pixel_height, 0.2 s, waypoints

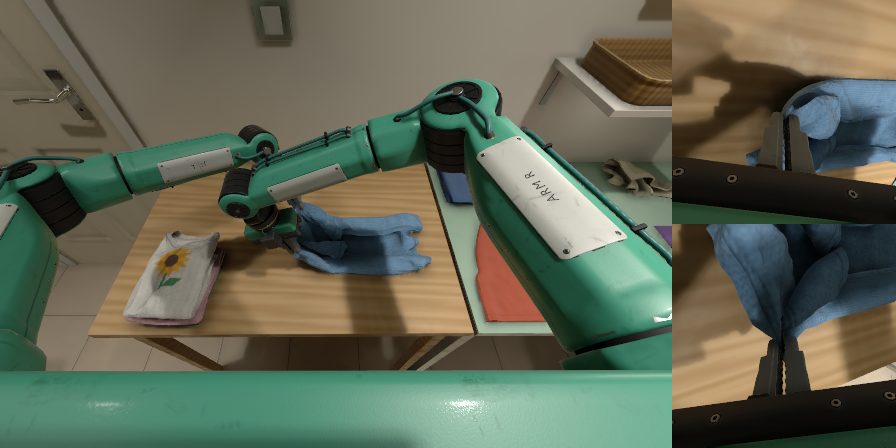R -101 563 350, 34 94 2, 94 -34 0, 4. L -103 572 494, 33 94 -4, 94 -33 -3, 4. Base. Head 0 53. Camera 661, 0 80 60, 100 0 0

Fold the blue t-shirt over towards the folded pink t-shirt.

R279256058500500502496 L288214049500499501498 B500499500 E499500
